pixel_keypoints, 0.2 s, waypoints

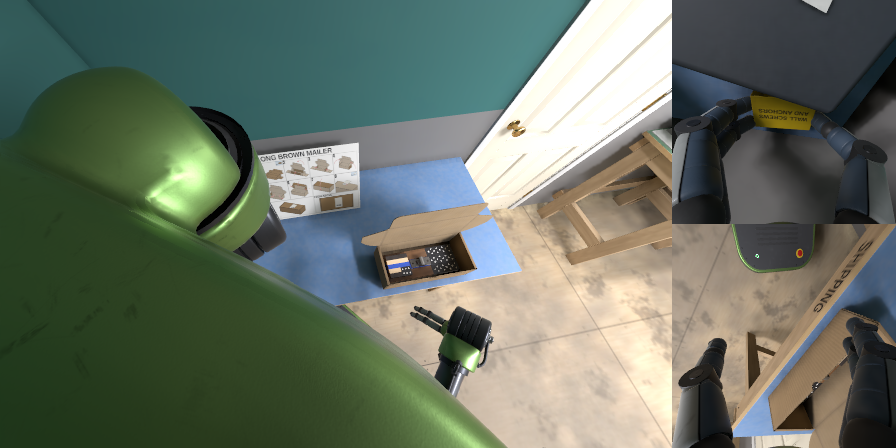R 315 333 724, -18 22 96, -75 -66 1, 126, tips 0 -75 145, 12 74 146, -12 74 147. L -535 -137 1070, -5 26 96, -96 25 -12, 59, tips 0 38 145, 12 -39 146, -12 -39 147. Base. Camera 1778, 0 -43 -90

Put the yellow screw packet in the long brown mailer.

R622666500613674500579630500t500500500i500499500m500499500 L371431459376451464391446463t500487498i500511498m500513498 B500500500
